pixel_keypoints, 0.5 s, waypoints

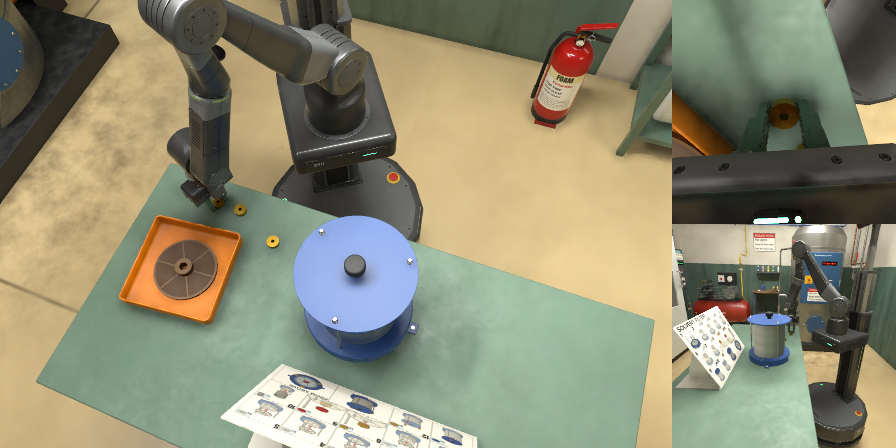R -292 -54 1347, 6 45 89, 69 -67 29, 29. Base. Camera 1170, -6 -45 -89

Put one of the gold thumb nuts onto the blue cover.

R373414352386470364390449366 B500500500
